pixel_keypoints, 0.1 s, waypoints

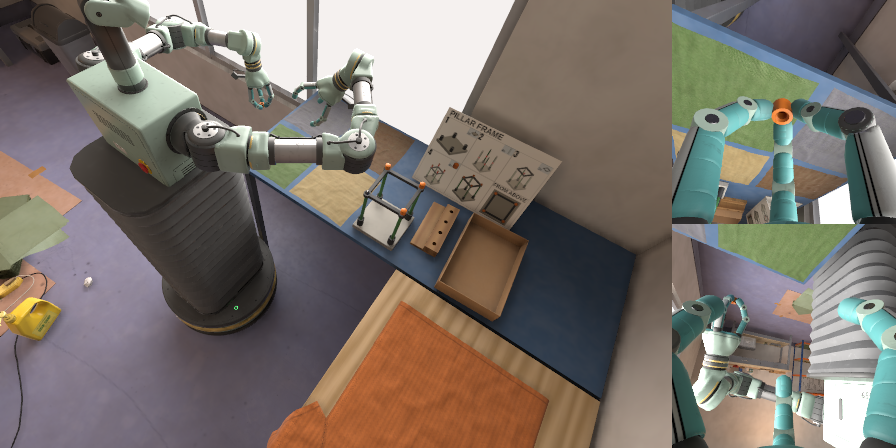R -87 -394 1153, -65 23 73, -53 55 -65, 105, tips 0 -64 146, 51 29 147, -51 29 147. L -292 -483 1385, 6 61 79, -30 -74 60, 12, tips 0 15 146, 14 -11 146, -7 -5 145. Base. Camera 1875, 7 -53 -85

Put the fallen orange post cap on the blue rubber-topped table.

R495325539485335530466349558t500513500i483490500m517490500 L444293521446329520448333526t500496498i495505497m503502499 B500500500
